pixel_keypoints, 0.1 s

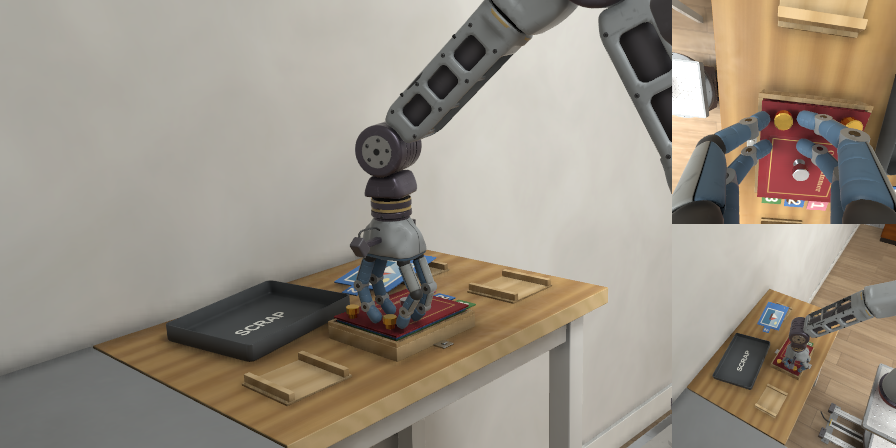R 91 133 1254, 6 97 24, -78 -11 62, 29, tips 19 -23 146, 18 23 146, -18 22 146, -18 -23 147. Base. Camera 492, -6 -97 -24

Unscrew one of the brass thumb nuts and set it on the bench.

R559518494570641486555624501t500499500i500500500m500500500r500501500 B500500500
